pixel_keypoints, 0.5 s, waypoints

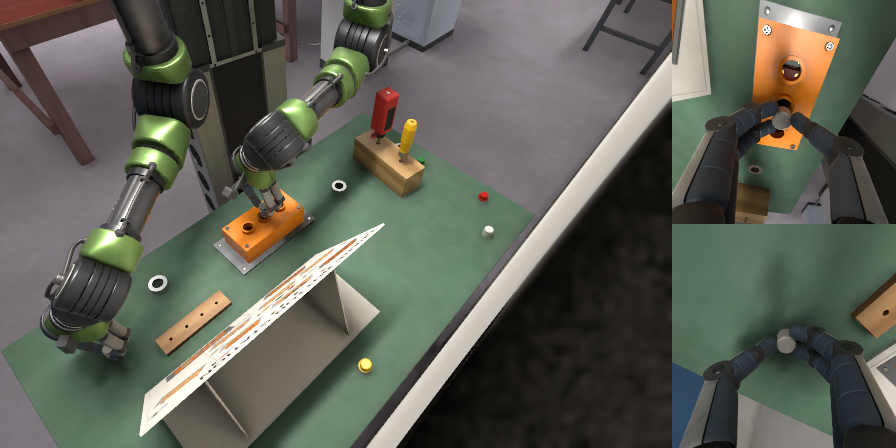R -420 227 714, -6 61 79, 100 2 6, 13, tips 0 -15 145, 12 14 147, -12 16 146. L -160 -41 847, -1 58 81, -81 -48 33, 12, tips 0 15 145, 12 -14 147, -12 -15 146. Base. Camera 1604, 6 -61 -79

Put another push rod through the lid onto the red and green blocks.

R241643500266683501276683499t500503499i500496499m500498499 L420410512422469501430476505t500496498i500505498m500503499 B500500500
